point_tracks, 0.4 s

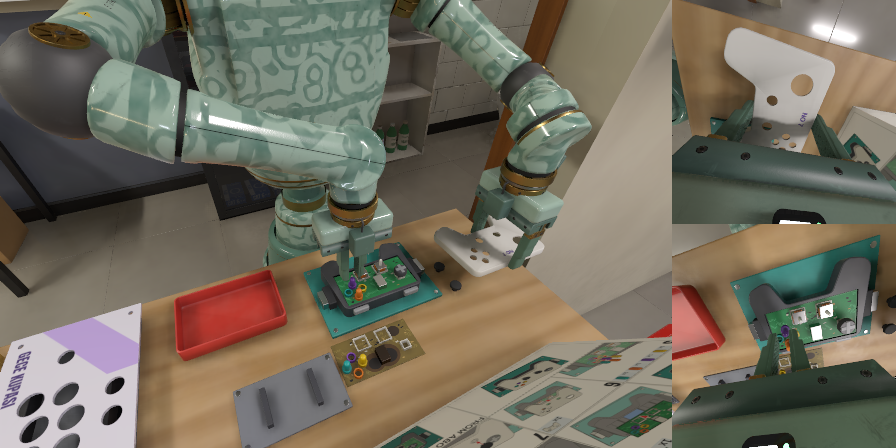R 26 76 539, 2 76 65, 93 -25 26, 15. L 273 34 551, 1 76 65, 39 60 -70, 79. Base. Camera 1302, -2 -76 -65
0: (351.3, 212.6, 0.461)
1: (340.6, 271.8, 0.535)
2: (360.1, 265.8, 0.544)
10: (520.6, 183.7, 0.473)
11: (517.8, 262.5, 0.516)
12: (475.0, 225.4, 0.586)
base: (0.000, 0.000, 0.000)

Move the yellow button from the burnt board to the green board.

0: (354.4, 215.0, 0.436)
1: (342.0, 274.7, 0.513)
2: (364.0, 272.7, 0.515)
10: (520.5, 183.6, 0.473)
11: (515.4, 260.3, 0.520)
12: (476.9, 227.0, 0.582)
